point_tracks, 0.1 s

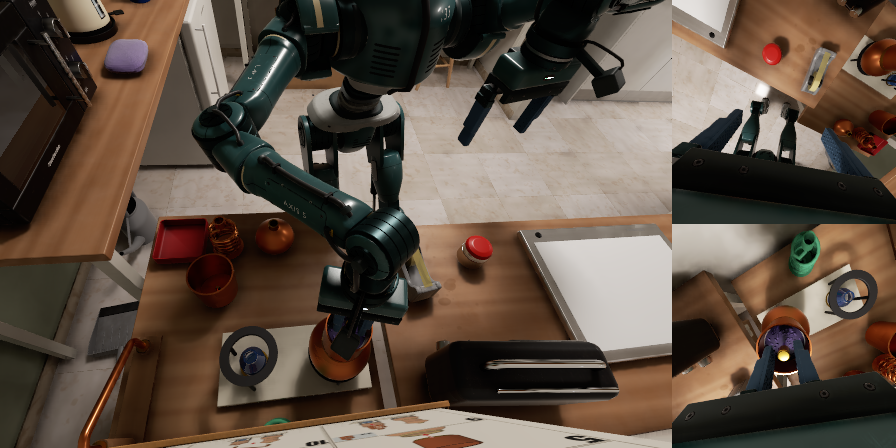R 22 157 483, -13 66 74, -98 -18 -1, 27. L 263 -155 513, -11 55 83, -92 26 -29, 110. Base. Camera 732, 10 -55 -83
0: (364.4, 284.9, 0.393)
1: (364.0, 326.6, 0.483)
2: (334.3, 321.4, 0.483)
10: (542.0, 56.9, 0.413)
11: (462.7, 136.1, 0.494)
12: (523.6, 122.6, 0.532)
base: (0.000, 0.000, 0.000)

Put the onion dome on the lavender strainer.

0: (366.2, 274.8, 0.375)
1: (368.7, 320.7, 0.465)
2: (331.3, 314.1, 0.464)
